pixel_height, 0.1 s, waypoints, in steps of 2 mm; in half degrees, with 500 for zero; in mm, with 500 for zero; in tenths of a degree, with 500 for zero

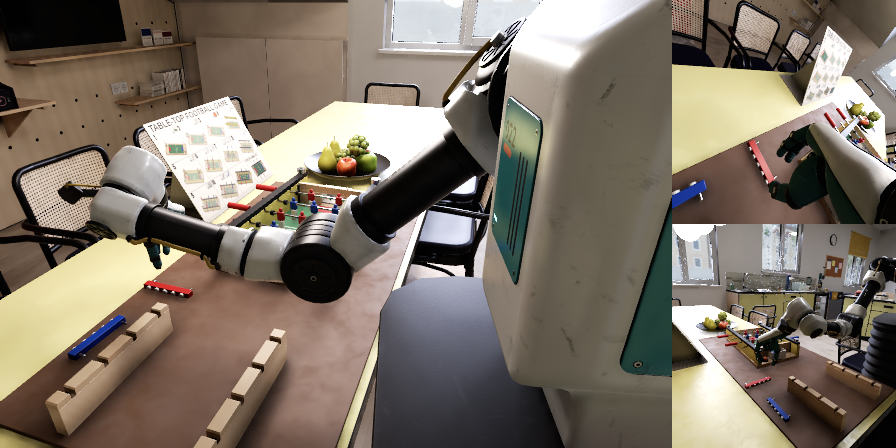R -333 421 713, 0 100 0, -20 0 98, 34, tips 15 22 125, 24 72 126, 6 71 125, -10 40 66, -21 39 60. Base. Camera 1286, 0 45 90, 100 0 0

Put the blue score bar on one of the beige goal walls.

R147264428500481500499t500500500i500501499m500501500r500501499l500500500 B500499500
